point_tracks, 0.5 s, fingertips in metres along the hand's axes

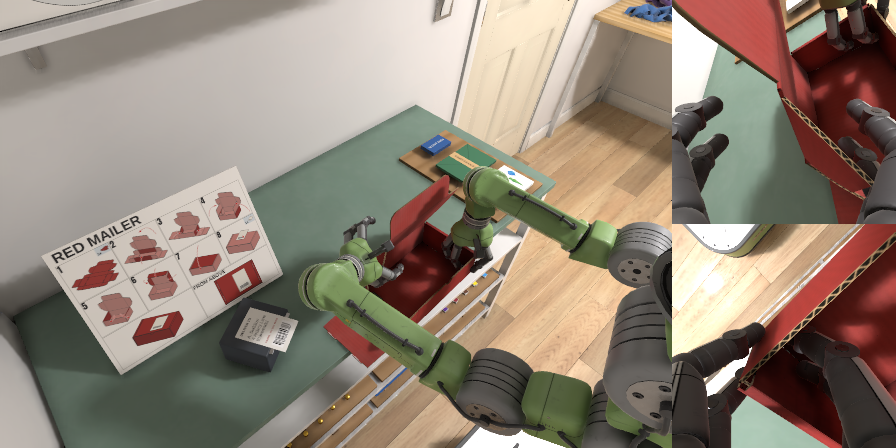R 320 98 1095, 1 71 71, -100 0 2, 5, tips 19 -22 145, 18 -2 146, -18 18 144, -18 -15 145. L 94 53 956, 44 -21 87, 51 86 -4, 102, tips 19 59 147, 18 -59 146, -18 -59 147, -18 59 146. Base. Camera 1703, 0 -68 -73
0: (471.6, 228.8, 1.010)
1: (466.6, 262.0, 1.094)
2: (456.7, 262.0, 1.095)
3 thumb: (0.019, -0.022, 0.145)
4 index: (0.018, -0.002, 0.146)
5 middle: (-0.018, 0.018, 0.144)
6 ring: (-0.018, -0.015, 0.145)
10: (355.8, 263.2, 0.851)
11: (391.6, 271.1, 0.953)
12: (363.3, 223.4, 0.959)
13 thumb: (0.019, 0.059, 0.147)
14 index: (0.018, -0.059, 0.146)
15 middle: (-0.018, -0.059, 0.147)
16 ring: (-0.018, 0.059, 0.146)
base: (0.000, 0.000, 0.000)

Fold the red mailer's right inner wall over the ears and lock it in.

0: (471.6, 228.7, 1.010)
1: (465.7, 262.0, 1.094)
2: (457.6, 261.9, 1.095)
3 thumb: (0.019, -0.018, 0.143)
4 index: (0.018, -0.007, 0.143)
5 middle: (-0.018, 0.017, 0.143)
10: (344.4, 265.4, 0.835)
11: (384.9, 266.6, 0.934)
12: (342.1, 232.3, 0.954)
13 thumb: (0.018, 0.057, 0.147)
14 index: (0.018, -0.058, 0.147)
15 middle: (-0.018, -0.057, 0.147)
16 ring: (-0.018, 0.058, 0.147)
base: (0.000, 0.000, -0.001)
